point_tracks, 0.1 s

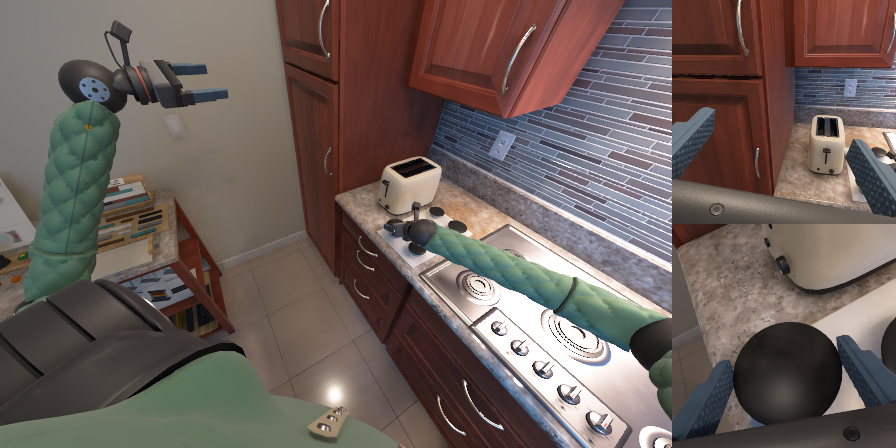R 249 5 914, -14 -12 98, 98 -12 12, 85. L -295 -338 528, 76 -40 51, 61 70 -36, 110. Base. Head 26 44. Camera 702, 0 -72 -69
0: (409.8, 228.5, 0.796)
1: (383.7, 225.8, 0.907)
2: (408.2, 222.6, 0.920)
10: (149.9, 83.7, 0.467)
11: (222.0, 93.4, 0.505)
12: (199.3, 67.2, 0.552)
base: (0.000, 0.000, 0.000)
head: (0.451, 0.760)

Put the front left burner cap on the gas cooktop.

0: (411.4, 224.6, 0.782)
1: (385.8, 222.2, 0.893)
2: (408.4, 219.3, 0.905)
10: (149.6, 83.7, 0.466)
11: (221.8, 93.4, 0.505)
12: (199.1, 67.1, 0.551)
